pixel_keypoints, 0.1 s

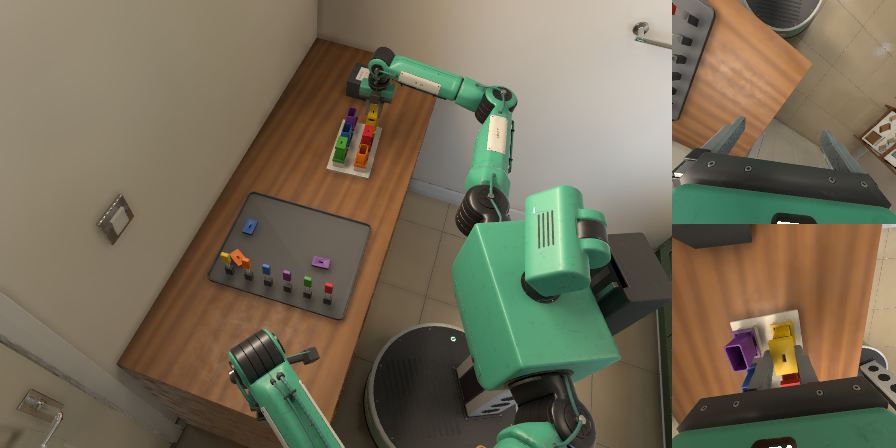R 130 -388 1593, -6 54 84, 97 23 -9, 31. L -140 332 921, -6 55 84, 11 84 -54, 110. Base. Camera 2052, 6 -55 -84

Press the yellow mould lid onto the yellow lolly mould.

R541292500530331500541335501 L425720500431796500429696500
